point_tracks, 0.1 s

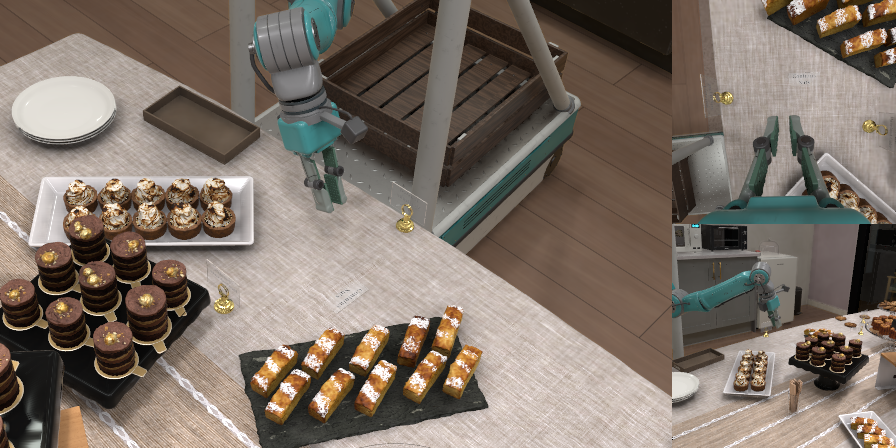R -9 -37 1417, 24 85 47, -69 49 -54, 14. Camera 1828, 5 -71 -70
0: (307.4, 118.6, 1.361)
1: (337.2, 190.4, 1.426)
2: (320.3, 201.9, 1.408)

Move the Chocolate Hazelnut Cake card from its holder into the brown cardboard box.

0: (274.2, 133.8, 1.335)
1: (304.8, 206.2, 1.401)
2: (287.1, 218.0, 1.383)
